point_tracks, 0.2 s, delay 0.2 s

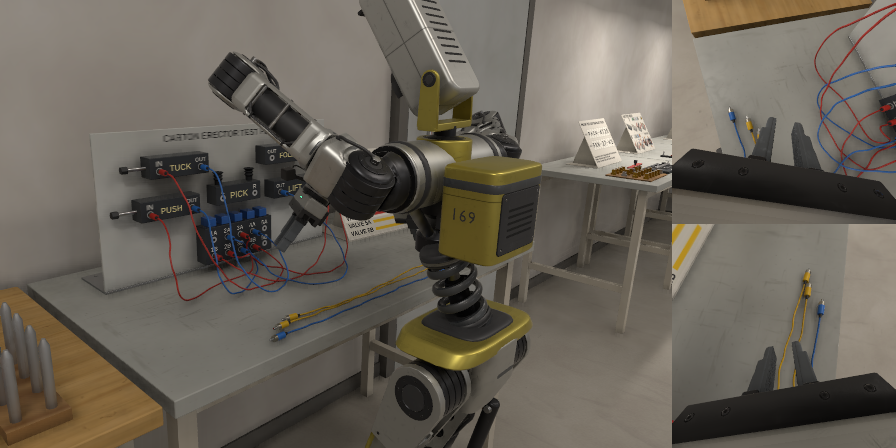R 237 33 1519, 27 67 69, 92 3 -39, 24. L -117 42 1191, -58 81 7, -25 -26 93, 23. Base. Camera 526, 2 -96 -27
0: (413.5, 204.6, 1.437)
1: (413.4, 234.6, 1.528)
2: (429.0, 235.1, 1.511)
10: (312.9, 196.9, 1.182)
11: (279.3, 239.4, 1.211)
12: (282.5, 245.3, 1.171)
base: (0.000, 0.000, 0.000)

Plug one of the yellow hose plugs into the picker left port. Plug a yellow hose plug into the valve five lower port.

0: (430.7, 207.1, 1.503)
1: (436.5, 231.5, 1.599)
2: (450.2, 233.9, 1.572)
10: (320.9, 225.4, 1.203)
11: (282.9, 266.0, 1.209)
12: (290.7, 272.3, 1.172)
